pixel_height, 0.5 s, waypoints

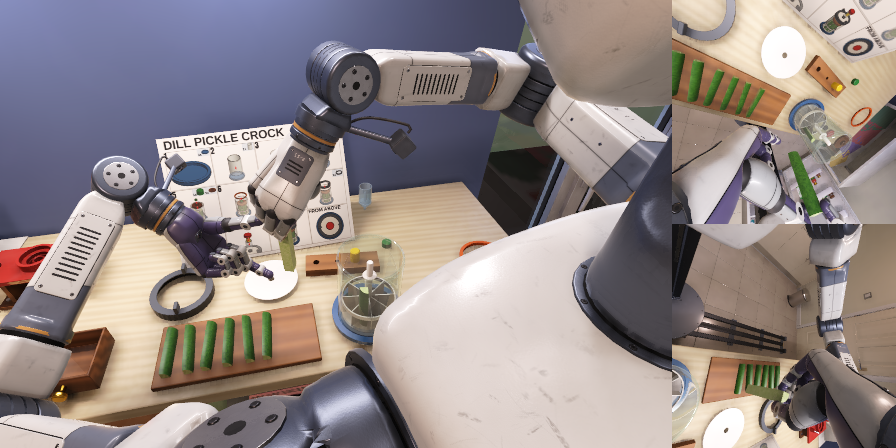R -81 339 413, -26 90 35, -45 21 -87, 6, tips 15 31 124, 16 60 126, 7 44 69, -9 41 61, -22 40 55. L -126 391 421, 98 3 -19, 2 -100 -3, 74, tips 15 13 122, 15 -107 123, 6 -45 69, -10 -41 61, -22 -40 55. Base. Camera 621, -1 63 78, 100 2 0

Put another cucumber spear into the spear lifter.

R300188346500579500494t500504499i501495499m500500500r500500501l500500501 L252264194530524529498t500499500i500501500m500501505r500500503l501501505 B500500500
